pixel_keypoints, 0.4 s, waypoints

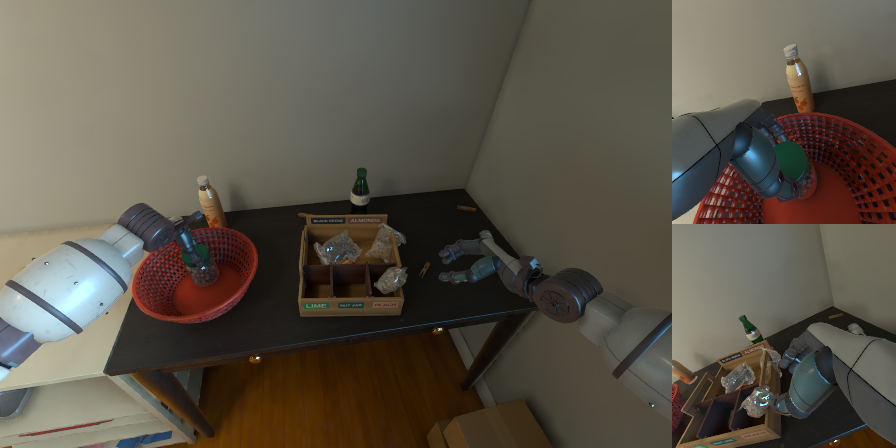R 279 104 766, -78 27 56, 30 -62 72, 50, tips 21 23 153, 30 93 155, 6 93 155. L -421 78 903, 16 66 74, 56 55 -62, 68, tips 22 -5 154, 30 -94 155, 5 -93 155. Base. Head 8 42. Camera 1532, 0 -74 -67

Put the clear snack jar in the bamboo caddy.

R661545500609575503610548497t500500500m500500500 L330483470358537478351515469t500482500i499511498m500507499 B500500500
